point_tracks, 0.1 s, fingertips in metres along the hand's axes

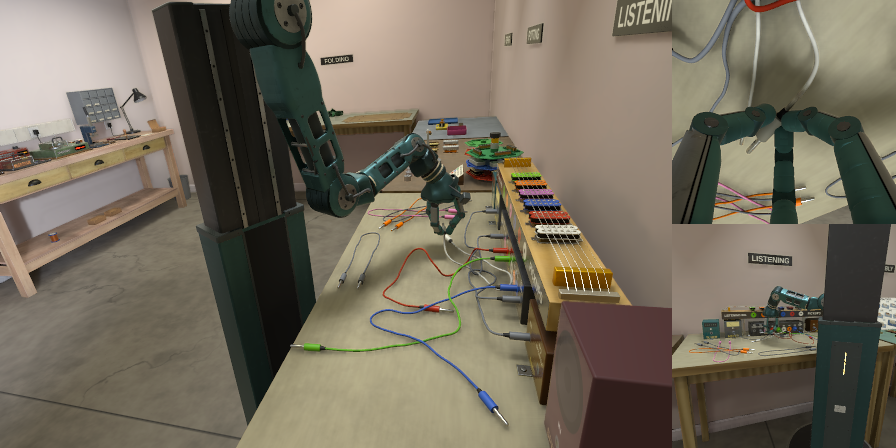R 284 16 1048, 15 89 42, -99 10 13, 6, tips 0 -18 152, 6 3 148, -8 5 149. Base. Camera 505, -10 -92 -38
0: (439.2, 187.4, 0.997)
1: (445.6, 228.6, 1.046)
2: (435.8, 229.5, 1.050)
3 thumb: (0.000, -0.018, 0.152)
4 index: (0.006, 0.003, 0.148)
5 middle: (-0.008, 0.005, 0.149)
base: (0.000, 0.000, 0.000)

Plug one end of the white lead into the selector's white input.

0: (442.0, 190.3, 0.969)
1: (447.7, 233.5, 1.013)
2: (439.9, 233.1, 1.022)
3 thumb: (0.000, 0.003, 0.142)
4 index: (-0.009, -0.005, 0.138)
5 middle: (0.009, -0.005, 0.137)
